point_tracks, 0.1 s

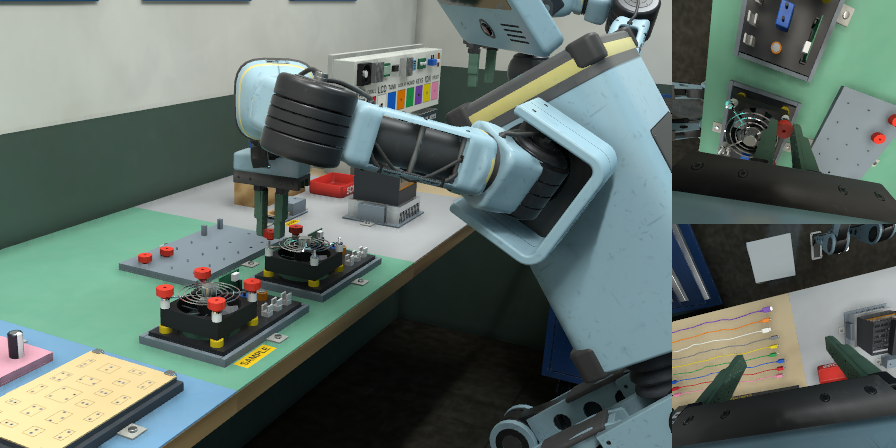R 328 -327 1853, -4 96 28, -46 23 -86, 110. L -103 8 1292, -4 96 28, -93 -14 34, 19. Base. Camera 470, 4 -96 -28
0: (484.8, 24.2, 1.819)
1: (488.6, 76.3, 1.909)
2: (470.9, 81.1, 1.797)
10: (271.3, 153.2, 1.258)
11: (258.5, 226.1, 1.299)
12: (281.0, 229.7, 1.285)
base: (0.000, 0.000, 0.000)

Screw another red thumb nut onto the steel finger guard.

10: (270.6, 157.4, 1.260)
11: (263.2, 231.1, 1.297)
12: (274.9, 232.7, 1.291)
